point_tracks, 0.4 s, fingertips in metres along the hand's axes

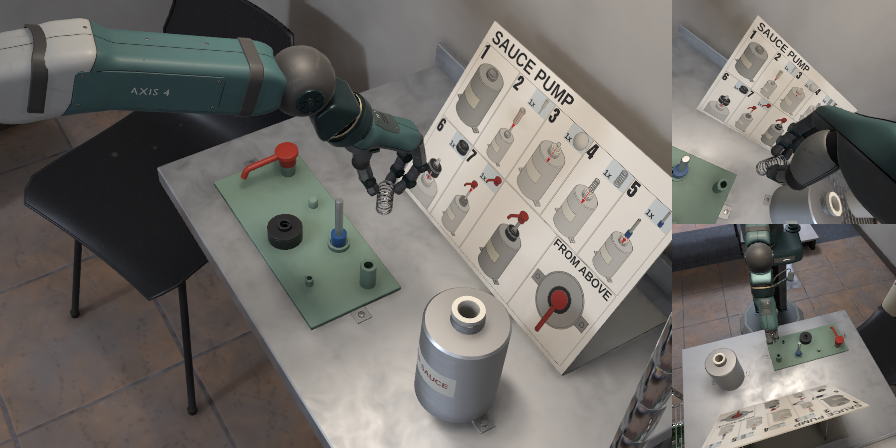R 64 -52 1189, -1 67 75, 95 -22 21, 14, tips 15 31 124, 24 57 125, 7 62 125. Camera 1075, 0 -67 -74
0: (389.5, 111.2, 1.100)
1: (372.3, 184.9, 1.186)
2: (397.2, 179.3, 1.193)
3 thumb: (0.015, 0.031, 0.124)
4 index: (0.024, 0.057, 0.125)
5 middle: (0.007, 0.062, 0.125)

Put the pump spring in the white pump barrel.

0: (443.2, 158.7, 1.029)
1: (425.8, 231.6, 1.117)
2: (442.2, 229.6, 1.119)
3 thumb: (0.016, 0.042, 0.121)
4 index: (0.023, 0.053, 0.124)
5 middle: (0.006, 0.055, 0.123)
